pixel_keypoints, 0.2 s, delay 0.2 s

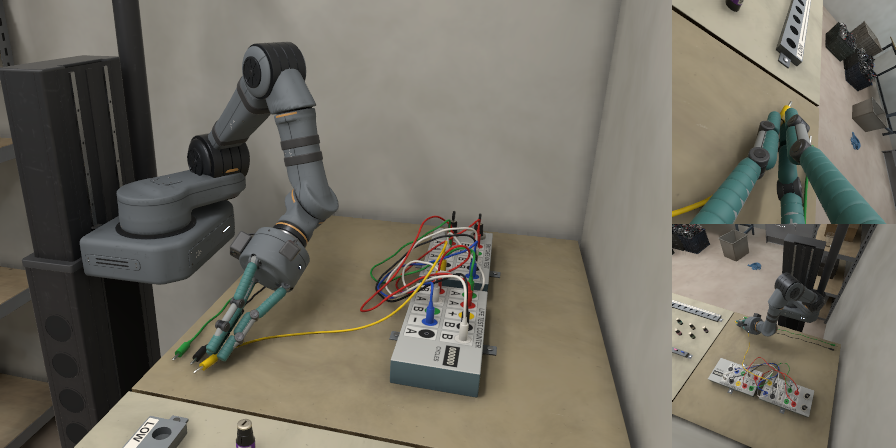R -175 184 880, -45 75 -49, -30 -64 -70, 8. Base. Camera 1340, 1 -93 -36

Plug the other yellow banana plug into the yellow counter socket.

R428505447397616467387607475 B500500500
